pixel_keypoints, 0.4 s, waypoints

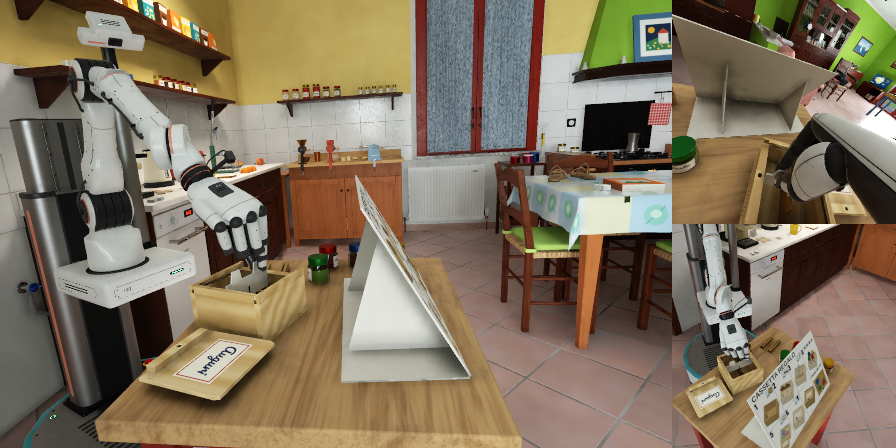R -161 78 791, 22 91 34, 75 6 -66, 0, tips 19 55 176, 24 73 178, 9 64 89, -14 61 79, -31 59 72. Base. Camera 1122, -6 -97 -23

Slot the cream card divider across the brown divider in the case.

R404484499419562501425565501t504518494i503482493m500500500r500499500l501500500 B500500500
